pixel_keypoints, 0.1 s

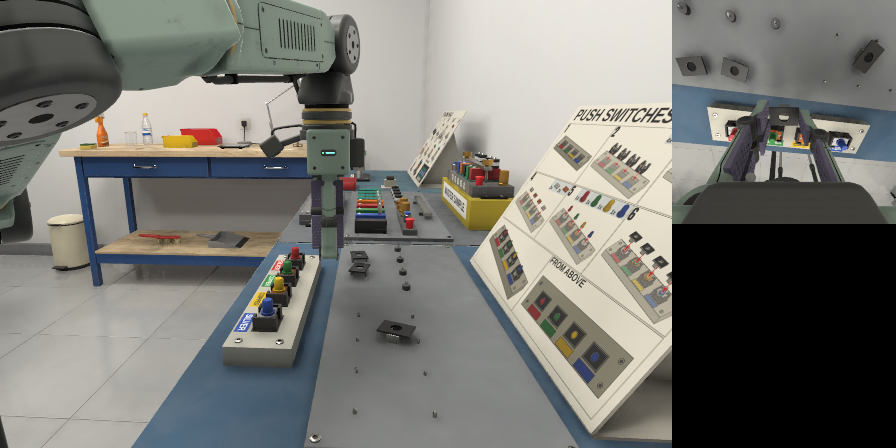R -10 22 584, 1 97 24, 6 24 -97, 37. Base. Camera 246, 0 -97 -25

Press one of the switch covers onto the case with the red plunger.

R468388583472505568468517594 B500500500
